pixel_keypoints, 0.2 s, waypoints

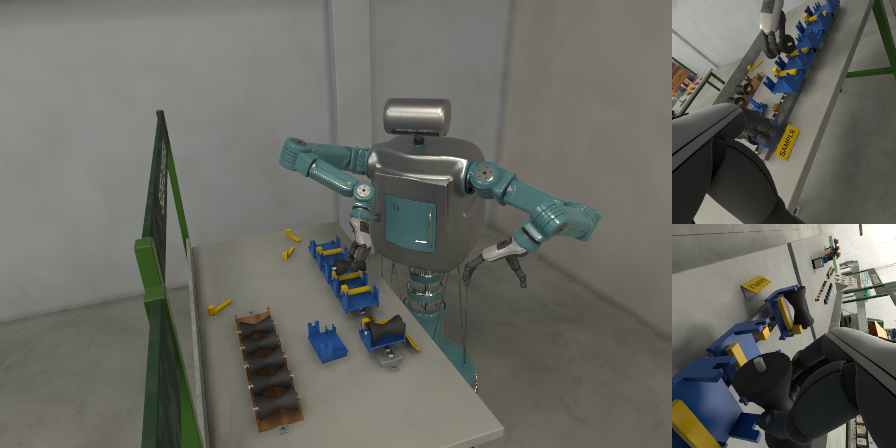R 46 123 1435, -44 87 23, 30 38 -87, 22, tips 15 28 125, 21 64 126, 4 66 126. L 406 151 1203, 5 91 42, 96 7 -27, 96, tips 15 22 118, 21 -115 119, 5 -115 120. Base. Camera 849, -5 -91 -42

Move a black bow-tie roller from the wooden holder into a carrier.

R532510503513558498515564507t501516496i500489497m500494498 L661524500t500500500i500500500 B500500500
